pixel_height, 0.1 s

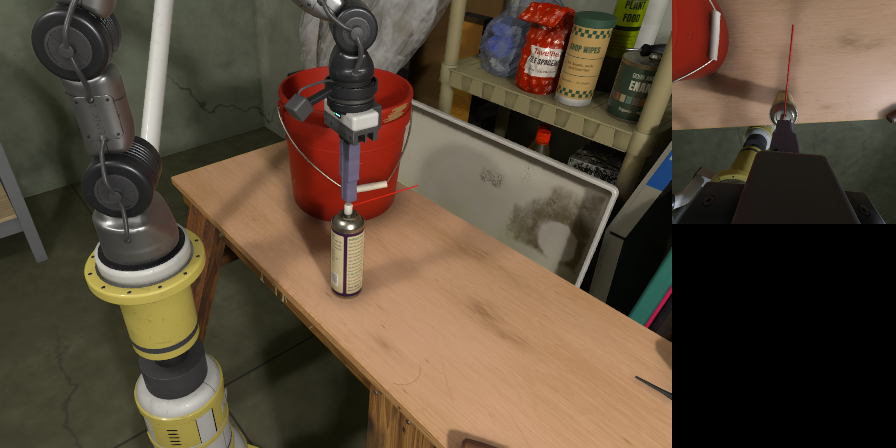R 21 405 654, 0 100 0, 49 0 -87, 0. Camera 615, 0 58 82, 100 -1 0

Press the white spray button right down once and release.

R348184223
